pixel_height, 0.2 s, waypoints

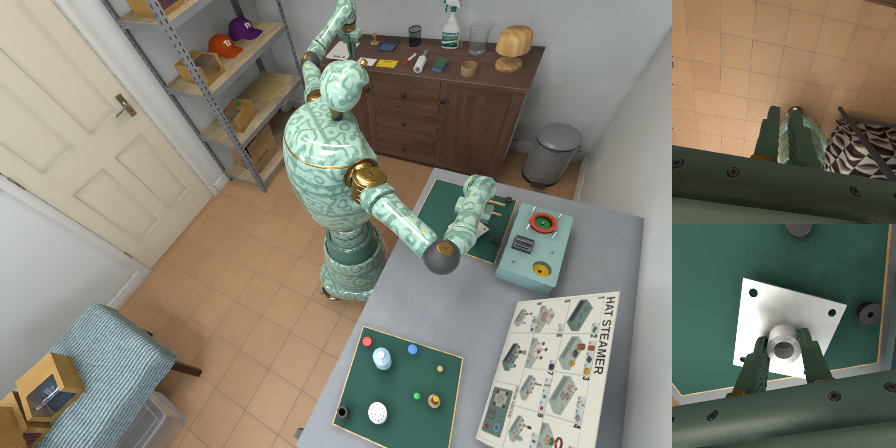R 289 1016 625, 0 100 0, 87 0 -50, 31. L -79 839 1593, -1 100 0, 85 1 -52, 11. Base. Camera 1072, -16 81 56, 98 19 0

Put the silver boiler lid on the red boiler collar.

R477219094500494500492 L352054233 B500500500
